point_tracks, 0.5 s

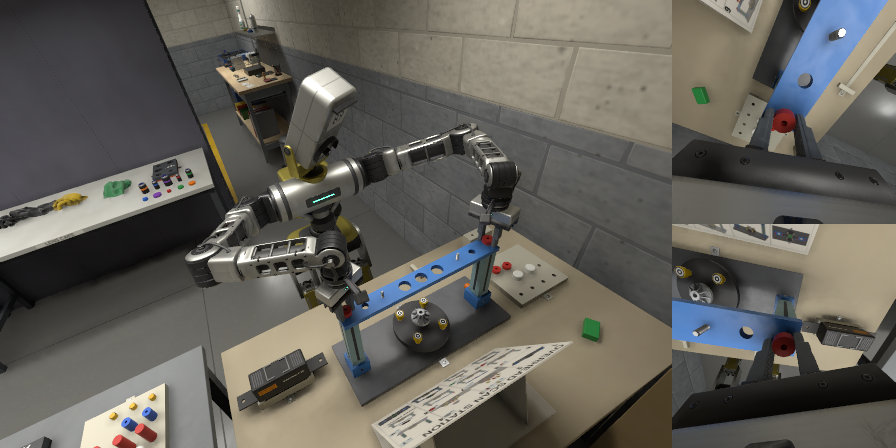R 23 213 762, 15 77 62, -65 55 -52, 28. L 426 43 871, 15 77 62, -64 -40 66, 28. Base. Camera 1685, -16 -77 -61
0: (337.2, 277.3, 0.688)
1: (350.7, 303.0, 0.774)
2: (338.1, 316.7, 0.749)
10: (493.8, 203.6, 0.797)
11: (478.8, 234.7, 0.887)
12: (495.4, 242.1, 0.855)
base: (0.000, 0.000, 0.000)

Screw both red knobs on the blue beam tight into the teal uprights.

0: (337.0, 277.4, 0.687)
1: (351.3, 306.3, 0.767)
2: (337.5, 313.3, 0.757)
10: (493.8, 203.6, 0.797)
11: (482.1, 234.1, 0.887)
12: (492.0, 242.6, 0.856)
